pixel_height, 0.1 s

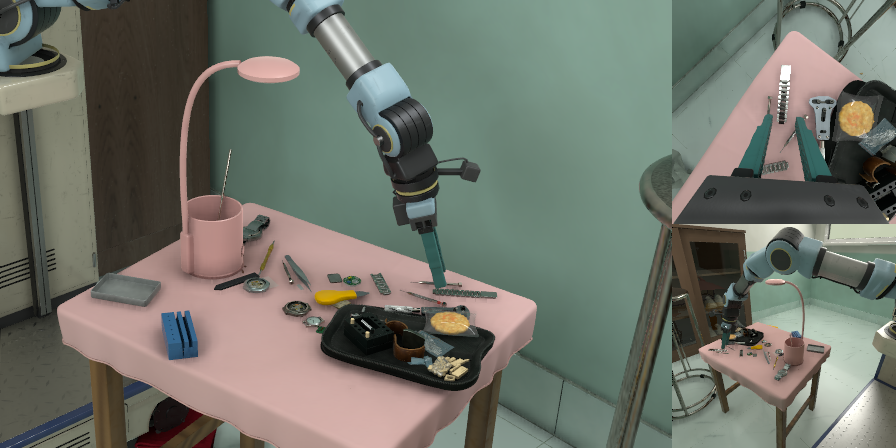R 189 786 1395, 30 95 -1, -7 1 -100, 33. Camera 825, 2 45 89, 100 -4 0

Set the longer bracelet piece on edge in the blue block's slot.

R437273035500500499479
